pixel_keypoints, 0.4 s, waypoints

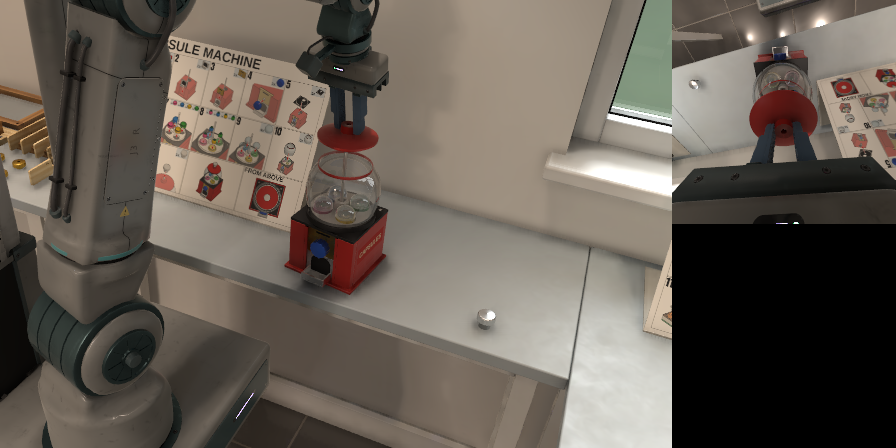R 21 -157 1035, 4 72 69, -85 -34 40, 23. Base. Camera 718, 7 -83 -56

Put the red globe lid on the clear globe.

R510246501517353506506348497 B500500500
